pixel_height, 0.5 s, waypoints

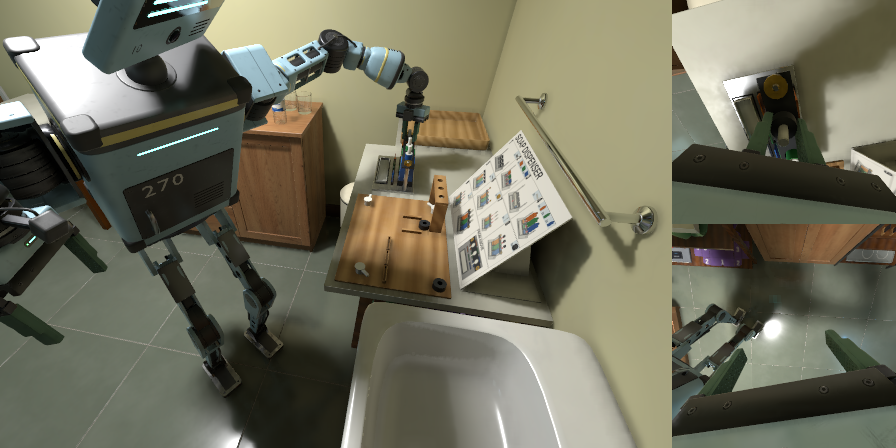R -374 361 274, 16 99 2, 8 1 -100, 110. L 276 526 1144, 2 100 -2, 80 -2 -60, 32. Base. Camera 657, -1 64 77, 100 1 0

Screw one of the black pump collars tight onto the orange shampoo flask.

R074296296 L408136131500502500515
